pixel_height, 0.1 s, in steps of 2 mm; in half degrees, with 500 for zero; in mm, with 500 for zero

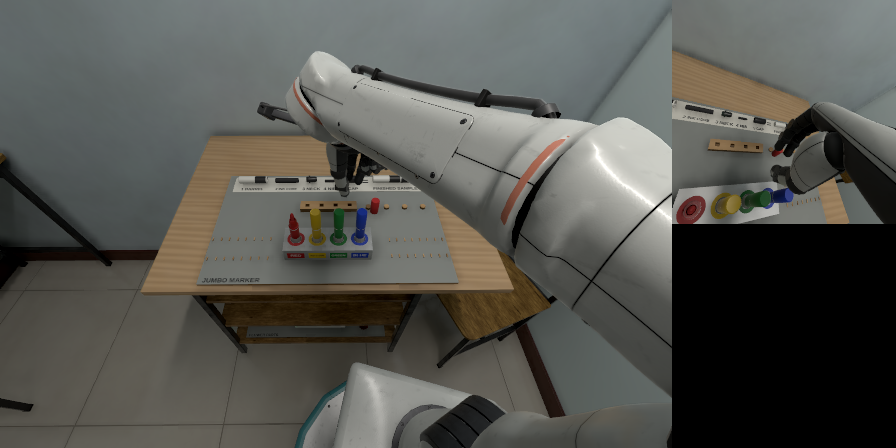R 30 436 475, -1 100 1, 46 0 89, 26, tips 21 43 176, 34 90 178, 9 90 178, -14 57 94, -30 56 84. Camera 1435, 0 77 63, 100 0 0

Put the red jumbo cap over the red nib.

R363182484501500499501t500500500i500500500r500500500l501500500
